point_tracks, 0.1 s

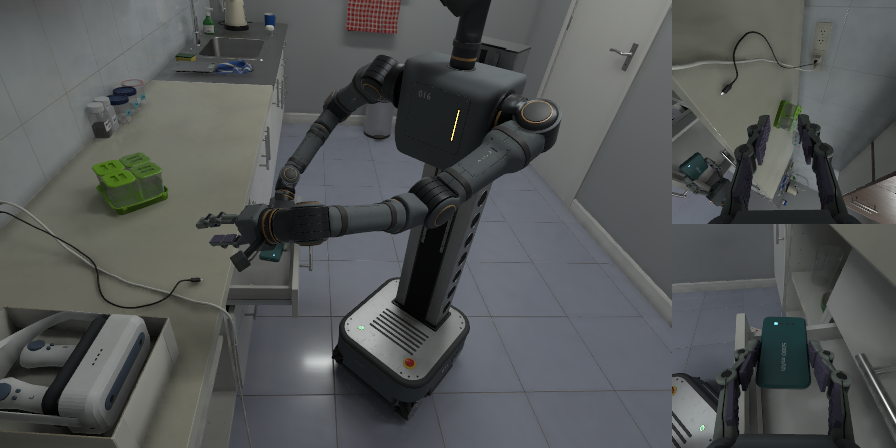R -190 62 1228, -16 93 -33, -99 -15 5, 61. L -244 15 792, -87 7 49, -38 -73 -57, 36. Camera 1537, 6 -80 -60
0: (281.0, 207.2, 1.268)
1: (285.9, 245.1, 1.226)
2: (260.2, 241.0, 1.230)
10: (258.9, 226.7, 0.733)
11: (204.0, 220.2, 0.776)
12: (219.7, 240.5, 0.808)

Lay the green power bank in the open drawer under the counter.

0: (275.5, 220.8, 1.312)
1: (278.1, 257.8, 1.272)
2: (256.4, 254.2, 1.278)
10: (258.7, 226.9, 0.732)
11: (203.8, 220.4, 0.776)
12: (219.5, 240.7, 0.807)
